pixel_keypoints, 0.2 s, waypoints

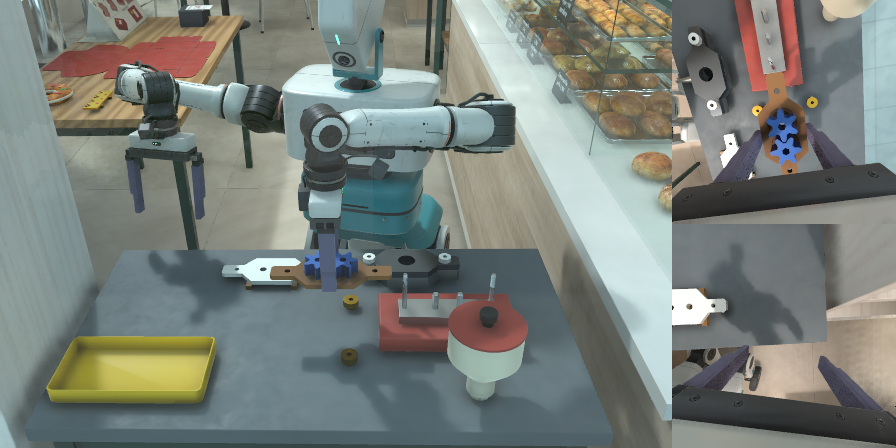R -355 -31 1402, -1 92 40, -97 -10 21, 128. L -10 76 1125, 3 85 52, -4 52 -85, 79. Base. Camera 788, -3 -85 -52

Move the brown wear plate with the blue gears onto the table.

R328396500366482500302472500 L479510523480621527483576516 B500500500
